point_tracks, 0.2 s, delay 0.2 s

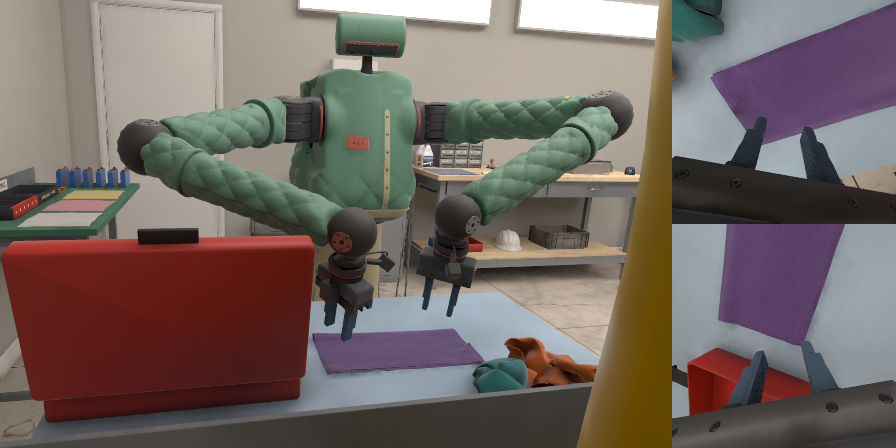R 4 197 966, -11 88 47, 62 43 -66, 41. L 216 175 1065, -10 91 40, -93 -23 29, 41. Base. Camera 504, 4 -97 -22
0: (344.7, 273.8, 0.910)
1: (327.4, 316.8, 0.986)
2: (347.2, 334.7, 0.946)
10: (447.9, 255.5, 1.016)
11: (422.9, 301.5, 1.074)
12: (451.3, 309.5, 1.056)
base: (0.000, 0.000, 0.000)

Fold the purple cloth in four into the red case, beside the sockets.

0: (344.4, 269.7, 0.915)
1: (325.0, 316.3, 0.981)
2: (350.9, 329.6, 0.952)
10: (420.7, 245.4, 1.044)
11: (398.7, 294.6, 1.088)
12: (427.0, 299.5, 1.077)
